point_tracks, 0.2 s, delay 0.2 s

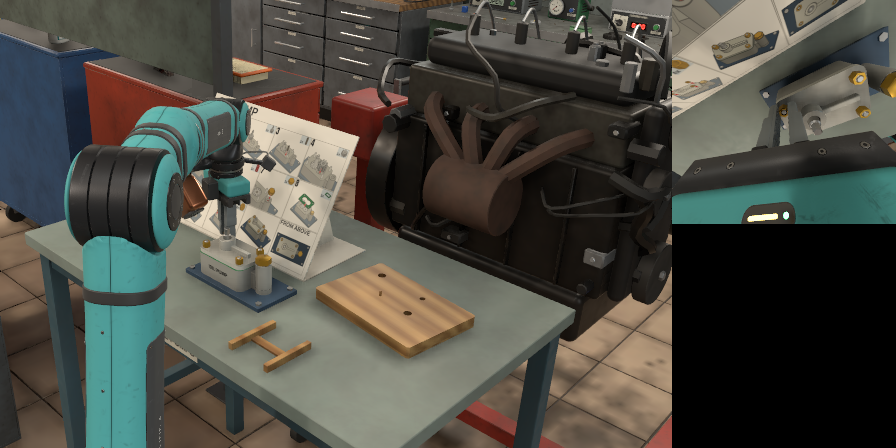R -214 12 1518, -4 90 43, 55 37 -74, 12. Camera 1583, 4 -91 -42
0: (225.1, 172.2, 1.466)
1: (222.9, 225.8, 1.530)
2: (230.2, 232.0, 1.506)

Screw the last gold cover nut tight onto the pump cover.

0: (224.4, 172.5, 1.466)
1: (228.2, 227.0, 1.527)
2: (224.0, 231.2, 1.509)
